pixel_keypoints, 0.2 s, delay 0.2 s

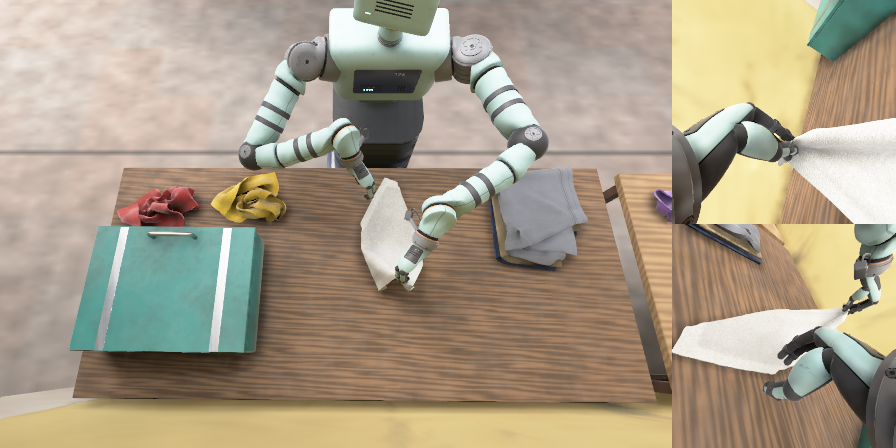R 86 -111 1115, 1 33 94, 56 78 -28, 37, tips 13 15 104, 18 64 105, 4 64 105. L 176 146 958, 1 69 72, 65 -55 52, 0, tips 14 -34 105, 18 -46 107, 4 -29 101. Base. Camera 1135, -1 -33 -94

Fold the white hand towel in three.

R542412530534426529542452525t500500500i500500501m500500500 L572538500t504465480i497526486m500502498 B500500500
